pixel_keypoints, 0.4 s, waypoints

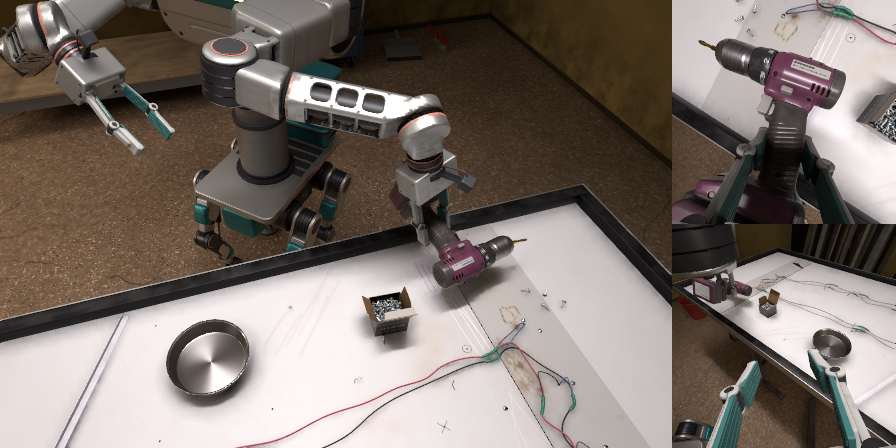R -346 -162 882, 68 73 11, -44 52 -73, 66. L 200 10 972, 23 68 70, -80 54 -26, 43. Camera 844, 1 -68 -74

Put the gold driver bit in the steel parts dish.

R268295500331355500297382500 L591434527583510519607500507
